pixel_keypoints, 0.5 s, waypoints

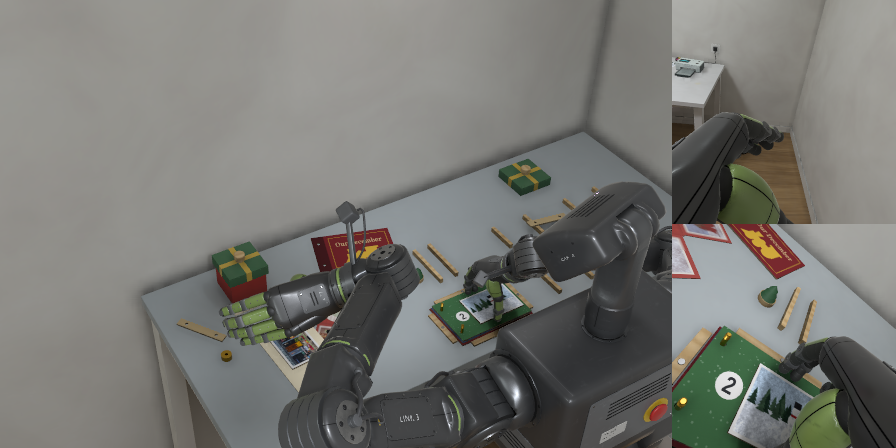R 308 161 2014, 0 77 63, -46 -56 69, 78, tips 15 0 125, 24 94 126, 6 93 125, -10 41 65, -22 39 59. L -118 117 1471, -60 16 78, 73 -30 62, 96, tips 15 12 123, 21 -106 124, 4 -106 125, -13 -107 122, -28 -104 102. Base. Camera 2250, 0 -77 -64

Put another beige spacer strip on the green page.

R654518482t500500500i500500500m500500500r500499500l500500500 L467601500 B500500500
